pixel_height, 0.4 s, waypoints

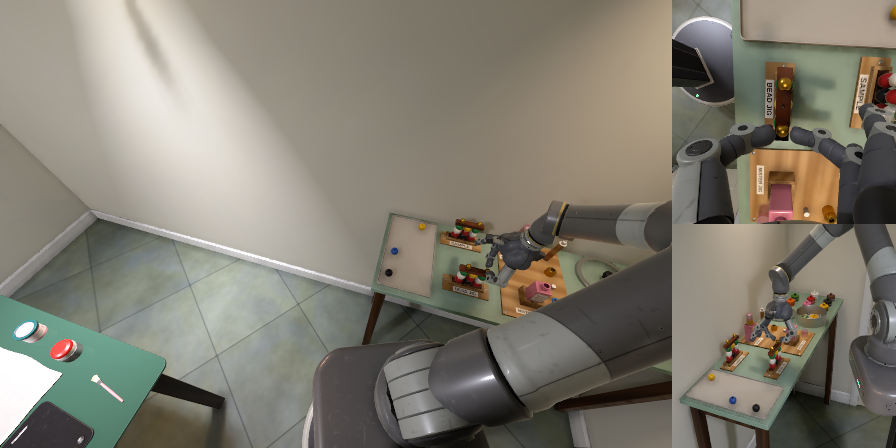R 492 771 431, -20 98 6, 30 0 95, 16, tips 0 -23 158, 30 102 173, 0 17 161, -30 102 173. Base. Camera 895, 0 78 63, 100 0 0

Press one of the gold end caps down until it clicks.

R487269124500500500510t500496500i500521486m500507500r500521485 B500500500
